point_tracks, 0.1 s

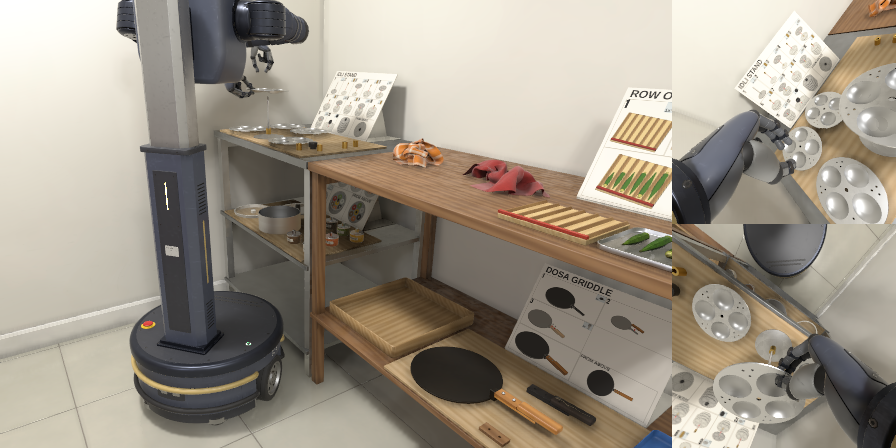R -330 -522 1870, 77 24 59, -36 93 9, 0, tips 15 41 124, 22 54 124, 6 54 124, -10 43 56, -22 42 51. L -319 -665 2058, -2 95 32, -98 4 -18, 21, tips 15 -29 124, 23 -65 126, 6 -65 125, -10 -40 66, -21 -40 60. Base. Camera 1168, 2 -95 -33
0: (222.6, 76.4, 1.799)
1: (251.4, 87.0, 1.869)
2: (249.6, 91.8, 1.871)
3: (0.015, 0.041, 0.124)
4: (0.022, 0.054, 0.124)
5: (0.006, 0.054, 0.124)
6: (-0.010, 0.043, 0.056)
7: (-0.022, 0.042, 0.051)
10: (260.0, 38.4, 2.019)
11: (256.1, 68.2, 2.054)
12: (265.7, 68.4, 2.061)
13: (0.015, -0.029, 0.124)
14: (0.023, -0.065, 0.126)
15: (0.006, -0.065, 0.125)
16: (-0.010, -0.040, 0.066)
17: (-0.021, -0.040, 0.060)
base: (0.000, 0.000, 0.000)

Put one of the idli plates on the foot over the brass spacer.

0: (222.5, 77.0, 1.799)
1: (251.2, 87.4, 1.869)
2: (249.5, 92.3, 1.871)
3: (0.018, 0.074, 0.106)
4: (0.020, 0.041, 0.118)
5: (0.004, 0.034, 0.112)
6: (-0.011, 0.042, 0.056)
7: (-0.021, 0.041, 0.051)
10: (260.0, 38.4, 2.019)
11: (256.1, 68.2, 2.054)
12: (265.7, 68.3, 2.061)
15: (0.006, -0.064, 0.125)
16: (-0.010, -0.040, 0.065)
17: (-0.021, -0.039, 0.059)
